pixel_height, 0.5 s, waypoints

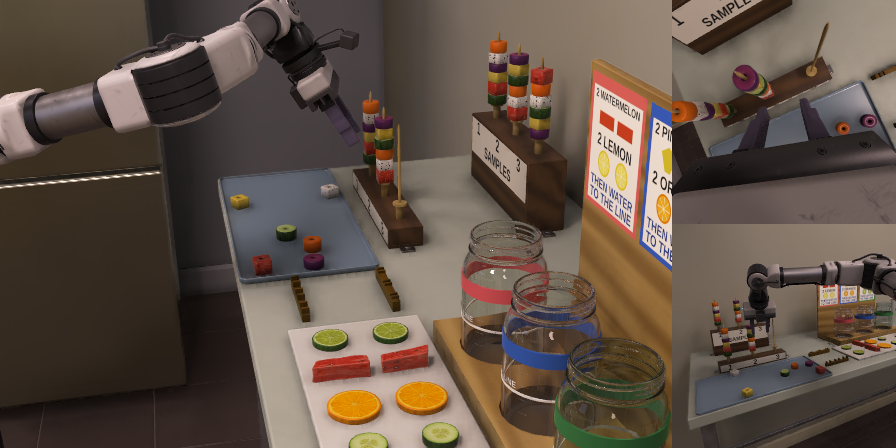R 7 484 1527, 51 86 -2, -4 0 -100, 44. Base. Camera 643, -1 39 92, 100 4 0

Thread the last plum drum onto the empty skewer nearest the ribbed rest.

R322206083500570501500 B500500500
